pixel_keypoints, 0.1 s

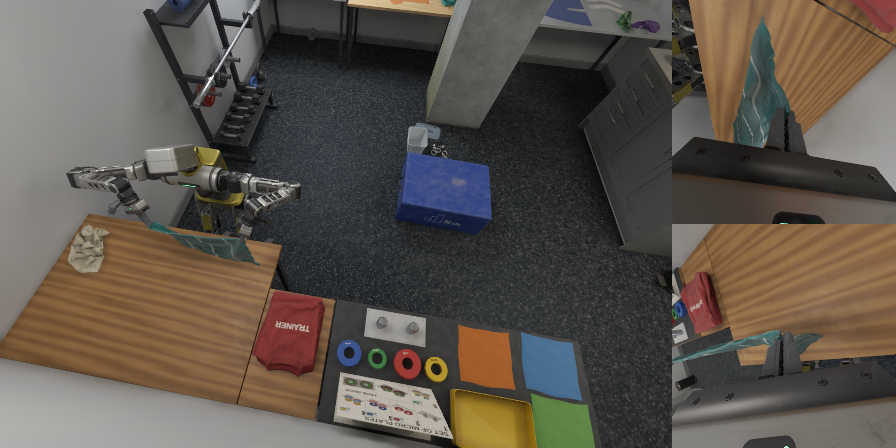R -878 1 1362, 27 80 53, -90 2 43, 3. L -431 74 1333, -44 69 58, 0 64 -77, 3. Base. Camera 2361, 2 -48 -87

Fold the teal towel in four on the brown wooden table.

R297468501314499504313499499 L413496501406524506406522498 B500500500
